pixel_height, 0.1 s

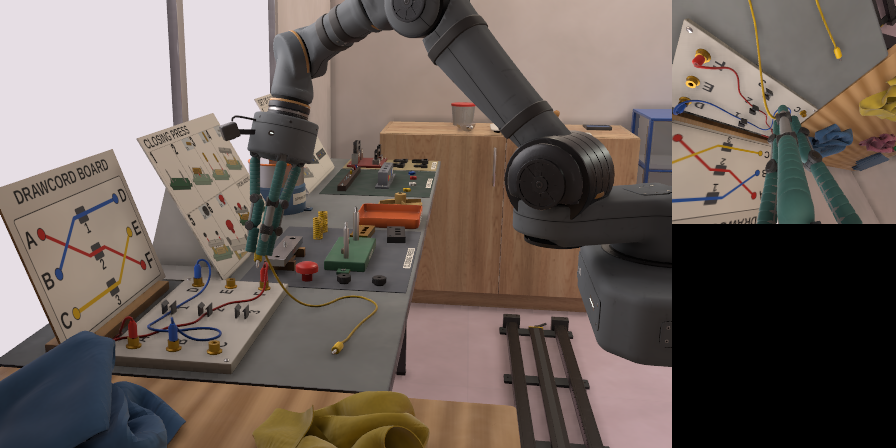R -115 324 1122, -21 95 -23, 94 12 -32, 15. Base. Camera 457, 0 25 97, 100 0 0

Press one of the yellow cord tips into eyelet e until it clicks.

R249233149516492503485
